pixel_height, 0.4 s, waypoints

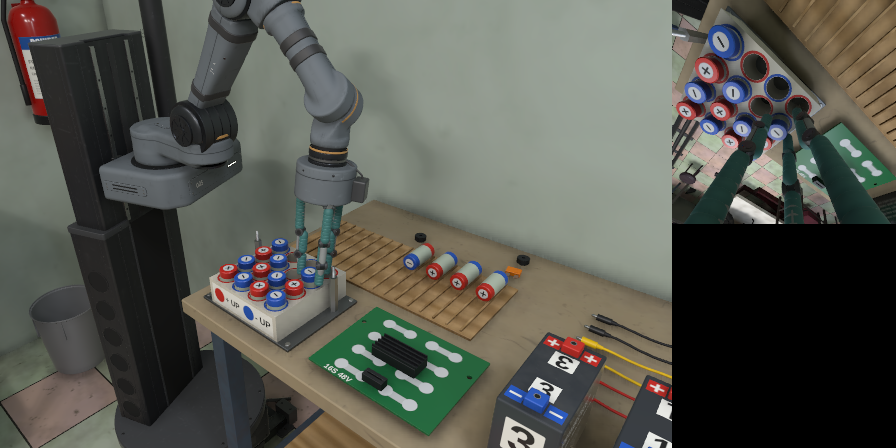R -38 489 761, -11 99 -10, 71 15 69, 38. Base. Camera 563, 0 46 89, 100 0 0

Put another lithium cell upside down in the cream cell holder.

R316271069510501489490 B500500500
